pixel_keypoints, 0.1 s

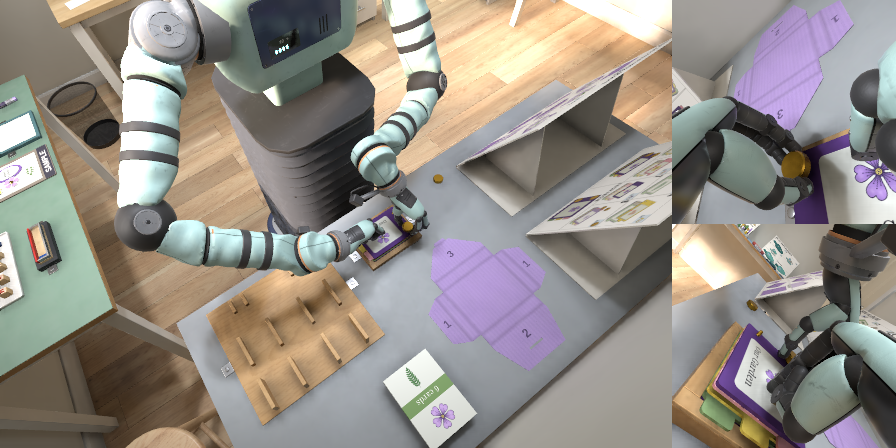R 87 32 883, 45 25 86, 75 -63 -20, 0, tips 18 37 68, 14 43 105, 5 37 63. L 168 4 883, 9 49 86, -85 -41 33, 21, tips 12 -21 105, 20 -54 106, 5 -54 105. Base. Camera 819, -9 -50 -86

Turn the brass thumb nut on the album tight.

R515500503533523503540515503t500501500i499504500m500500500 L575459500567498498575506502t501490498i499502498m500504499 B500500500
